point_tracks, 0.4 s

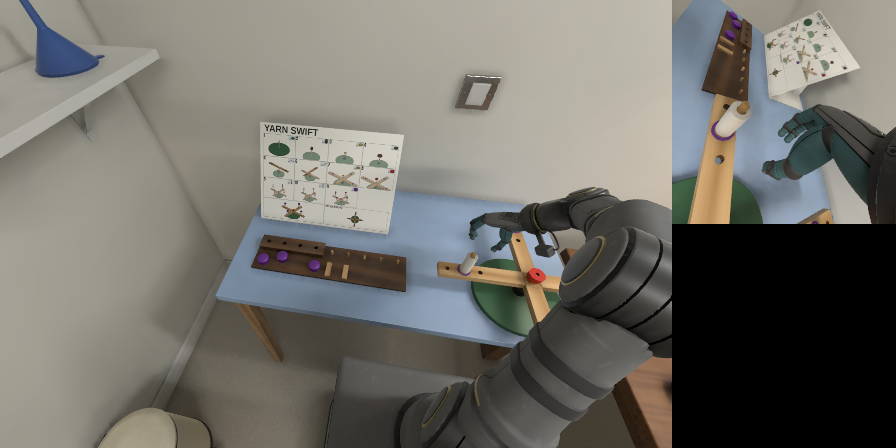R 363 43 667, 0 65 76, -68 -56 47, 40, tips 12 13 105, 18 65 105, 3 65 105. Base. Camera 682, 0 -65 -76
0: (506.9, 206.6, 0.575)
1: (494.8, 247.8, 0.653)
2: (472.0, 233.5, 0.681)
3: (0.012, 0.013, 0.105)
4: (0.018, 0.065, 0.105)
5: (0.003, 0.065, 0.105)
base: (0.000, 0.000, 0.000)

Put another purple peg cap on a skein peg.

0: (461.3, 207.2, 0.600)
1: (456.5, 244.1, 0.683)
2: (432.9, 235.6, 0.700)
3: (0.013, 0.013, 0.104)
